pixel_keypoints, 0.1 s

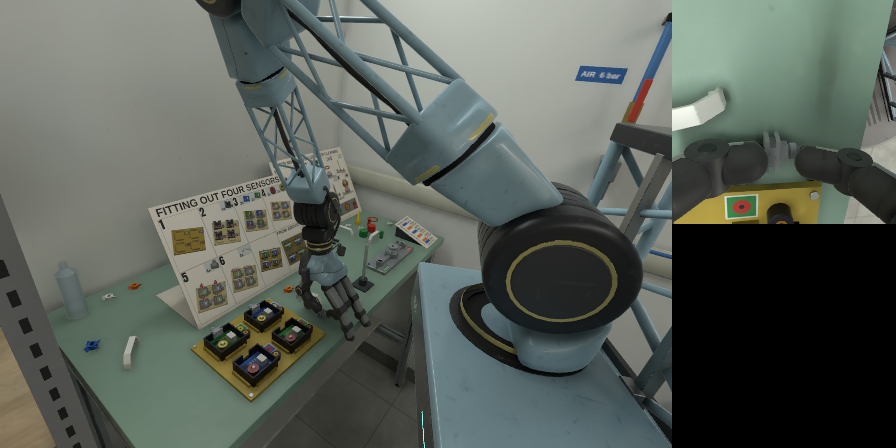R -29 226 832, 5 94 34, 81 16 -56, 17, tips 0 -23 158, 30 102 174, 0 17 161, -30 95 176. Base. Camera 584, 8 -90 -43

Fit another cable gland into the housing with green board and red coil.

R483555477483617474491620486t500504498i500506496m500493497r500500500 B500500500
